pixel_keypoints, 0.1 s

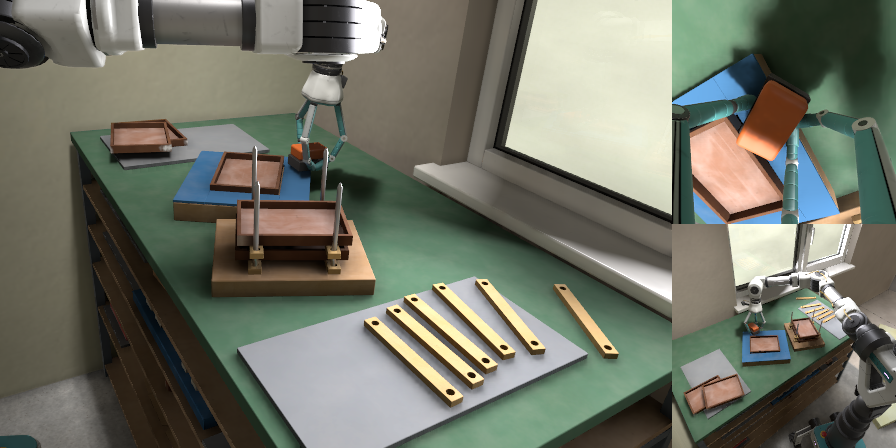R -54 -129 1233, -17 86 48, 54 49 -69, 36, tips 0 -42 199, 5 15 194, -5 15 194. Base. Camera 1290, 8 -89 -44

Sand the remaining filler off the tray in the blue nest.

R478327516465399511474411519t500534492i487480491m514480491 B500500500
